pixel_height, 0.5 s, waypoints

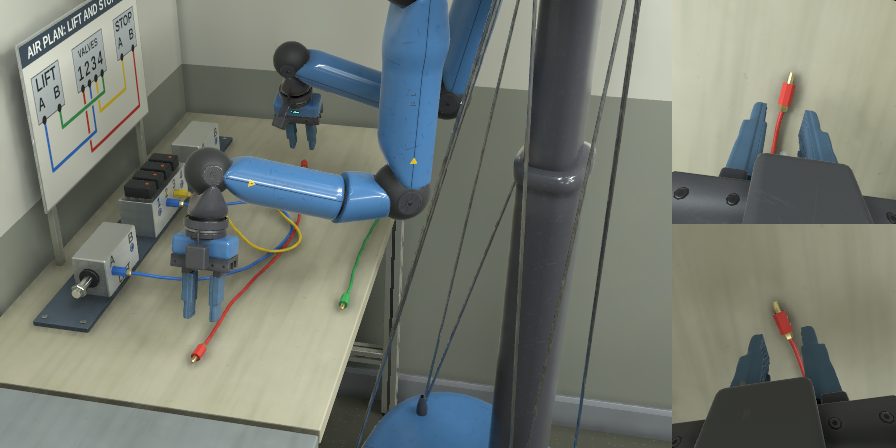R -74 850 1845, 7 94 32, 98 -1 -20, 32. L -214 850 1206, -7 95 -31, -98 0 22, 32. Base. Camera 925, 0 50 87, 100 0 0

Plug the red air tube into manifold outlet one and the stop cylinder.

R303160024500475501500 L199340024500507500500
